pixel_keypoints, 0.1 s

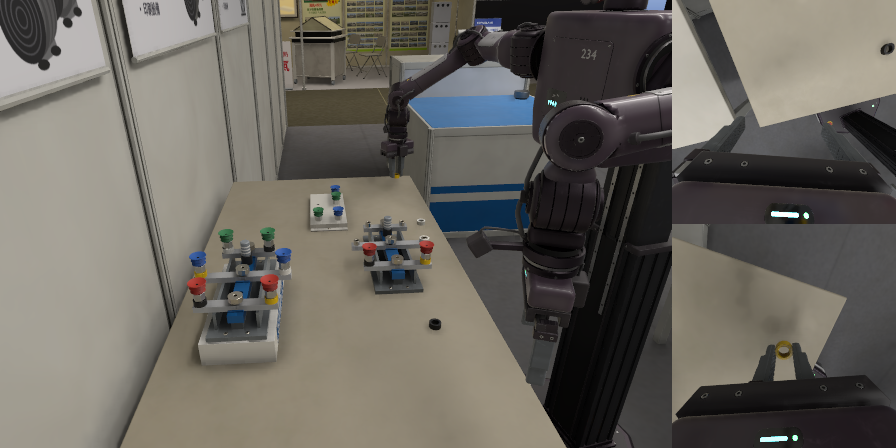R 219 -184 1669, 2 90 44, 91 -20 37, 23. L 265 161 616, 2 90 43, 30 -42 86, 110. Base. Camera 609, -2 -90 -44

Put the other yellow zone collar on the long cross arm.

R557377465554427469559426464 L710563499691635500698728500
